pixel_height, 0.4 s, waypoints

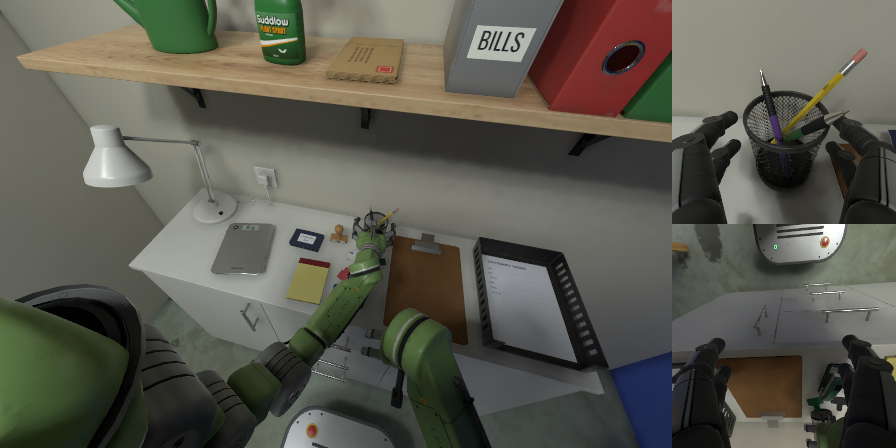R 140 619 166, 11 97 21, -95 4 30, 126, tips 18 -74 147, 18 74 147, -18 74 147, -18 -74 147. L 134 664 580, 22 34 91, 97 0 -24, 104, tips 18 60 147, 18 -60 147, -18 -60 147, -18 60 147. Camera 729, 0 74 67, 100 0 0

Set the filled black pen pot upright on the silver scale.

R397352110 L373226065500500500489t500494500i500505500m500505500r500495500
